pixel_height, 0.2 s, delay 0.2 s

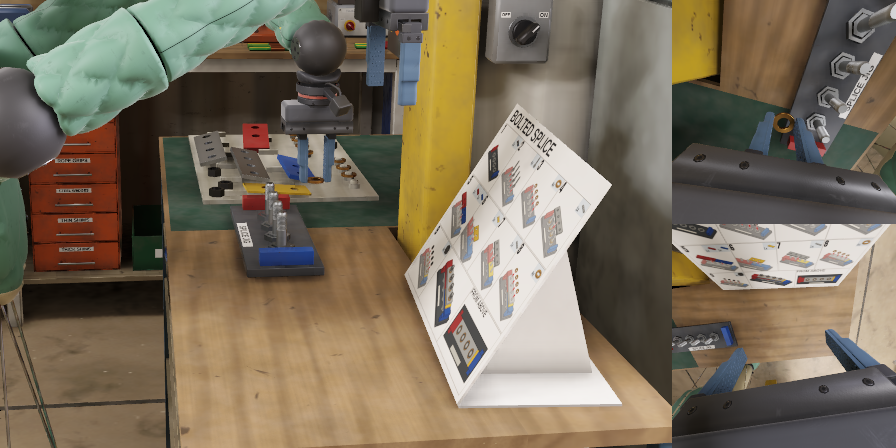R 73 250 1337, 0 100 0, 28 0 -96, 110. L -20 484 1779, 0 100 1, -98 0 -22, 28. Camera 581, 1 30 95, 100 -3 0

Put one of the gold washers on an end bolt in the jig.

R389084332 L295182109500504500472
